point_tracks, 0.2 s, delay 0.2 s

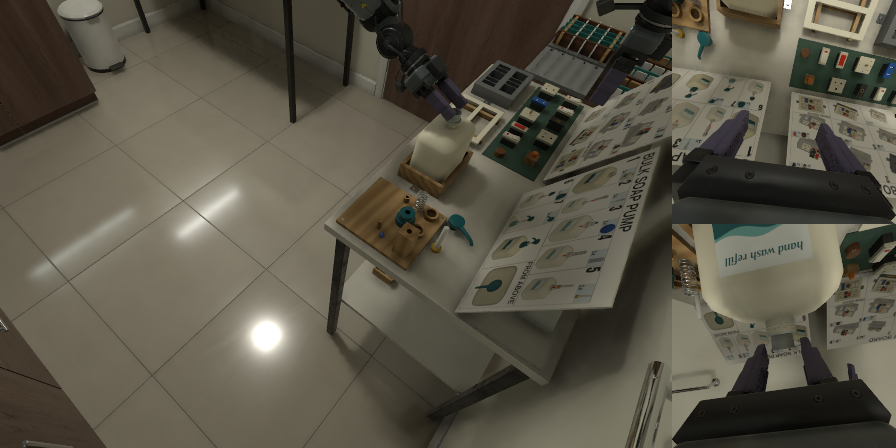R 277 -270 847, 68 73 5, 63 -61 48, 46. L 554 -282 742, -6 57 82, 63 -62 47, 94. Base. Camera 1505, 6 -57 -82
0: (419.3, 68.3, 0.841)
1: (446.8, 113.7, 0.831)
2: (460.2, 100.8, 0.862)
10: (651.4, 25.2, 0.643)
11: (613.6, 73.3, 0.769)
12: (598.3, 97.7, 0.715)
base: (0.000, 0.000, 0.000)

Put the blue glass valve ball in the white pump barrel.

0: (412.0, 61.9, 0.799)
1: (438.6, 111.4, 0.800)
2: (453.2, 98.0, 0.822)
10: (651.3, 25.2, 0.643)
11: (613.5, 73.2, 0.769)
12: (598.2, 97.6, 0.715)
